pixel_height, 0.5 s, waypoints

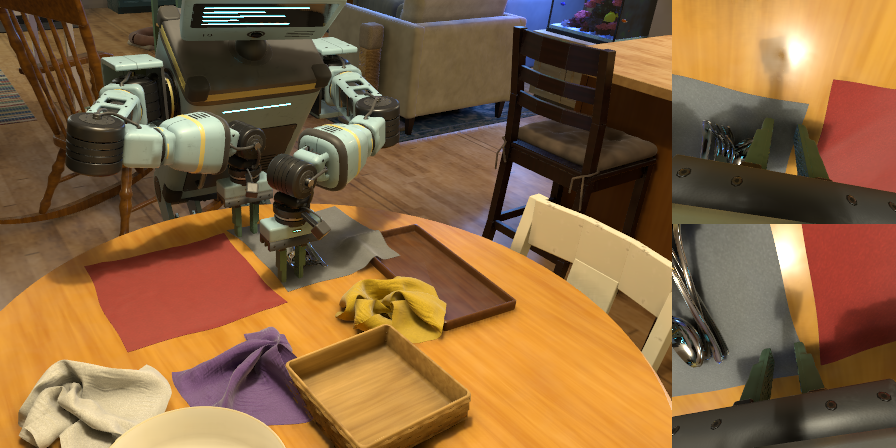R -165 701 1288, 1 100 0, -86 1 -51, 26. L -56 698 1110, 0 100 0, -87 0 -50, 26. Base. Camera 717, 2 47 88, 100 -5 0

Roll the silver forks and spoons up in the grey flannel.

R245230011 L290275012 B500500500
